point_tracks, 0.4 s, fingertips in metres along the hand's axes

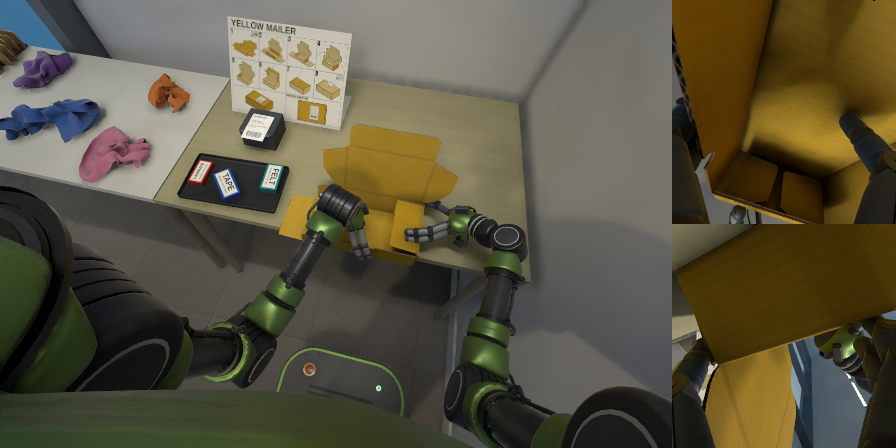R 221 -17 842, -90 -8 42, -37 65 -66, 126, tips 0 -72 145, 12 73 146, -12 70 147. L 77 40 867, 32 60 73, -1 -77 64, 100, tips 0 59 145, 12 -58 146, -12 -58 147. Base. Camera 806, 0 -49 -87
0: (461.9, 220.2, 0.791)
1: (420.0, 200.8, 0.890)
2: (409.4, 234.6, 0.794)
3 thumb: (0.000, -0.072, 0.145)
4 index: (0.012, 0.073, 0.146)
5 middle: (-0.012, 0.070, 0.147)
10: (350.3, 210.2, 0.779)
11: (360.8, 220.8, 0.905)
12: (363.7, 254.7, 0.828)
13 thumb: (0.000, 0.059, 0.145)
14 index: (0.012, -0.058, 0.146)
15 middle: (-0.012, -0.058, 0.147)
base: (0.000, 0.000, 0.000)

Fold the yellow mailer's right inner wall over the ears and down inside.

0: (462.3, 219.5, 0.779)
1: (424.7, 201.0, 0.887)
2: (408.2, 229.6, 0.807)
3 thumb: (0.000, -0.071, 0.146)
4 index: (0.012, 0.058, 0.147)
5 middle: (-0.012, 0.056, 0.146)
10: (350.4, 211.6, 0.788)
11: (360.7, 224.3, 0.912)
12: (363.6, 256.0, 0.834)
13 thumb: (0.000, 0.057, 0.146)
15 middle: (-0.012, -0.056, 0.147)
